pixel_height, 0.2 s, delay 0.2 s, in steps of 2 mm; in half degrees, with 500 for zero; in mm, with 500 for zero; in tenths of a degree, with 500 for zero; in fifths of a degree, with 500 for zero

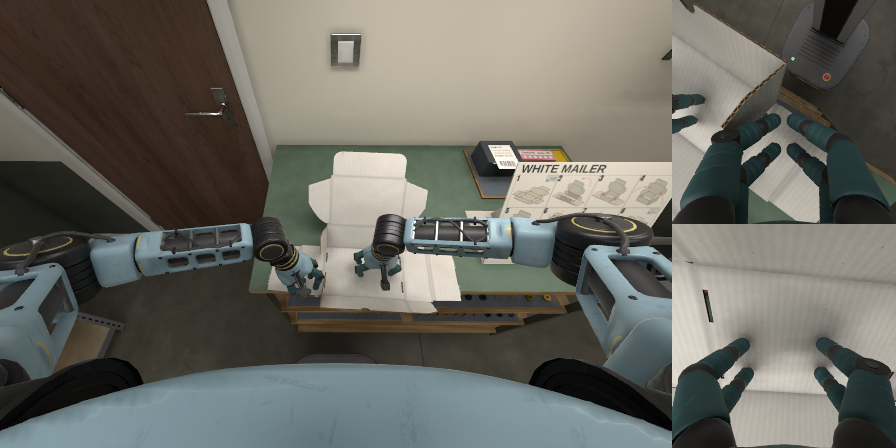R 112 669 270, 0 100 8, -100 0 -4, 69, tips 18 -43 131, 19 41 131, -19 42 131, -19 -43 131. L -73 640 214, 27 96 -8, -86 20 -47, 5, tips 19 10 131, 19 -11 131, -19 -11 131, -19 11 131. Base. Head 0 58. Camera 1537, 0 85 53, 100 0 0

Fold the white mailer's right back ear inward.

R373268430501501500508t500502500i500510500m500500500r500500500 L298270467524533519521t500511500i500490500m500490500r500510500 B500500500 E500500
